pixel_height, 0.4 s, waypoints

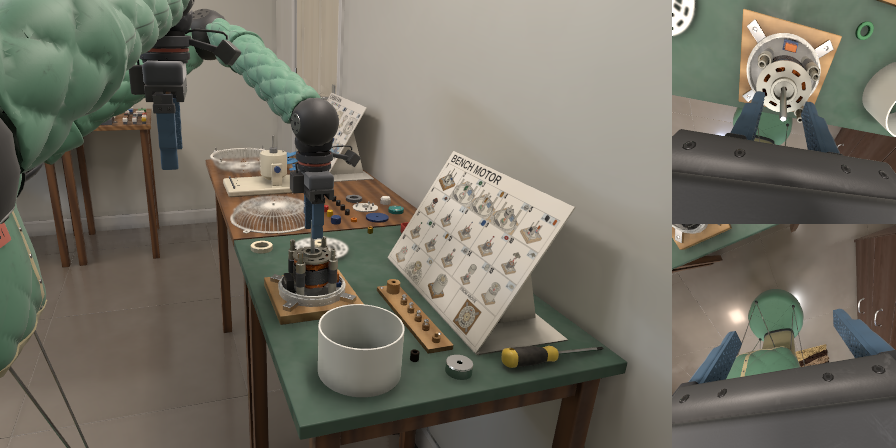R -224 171 733, 0 100 0, 22 0 -98, 110. L -34 380 987, 0 100 0, 30 0 -95, 45. Camera 540, 1 35 94, 100 -3 0

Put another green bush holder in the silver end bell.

R171149369 L333212202500500500500
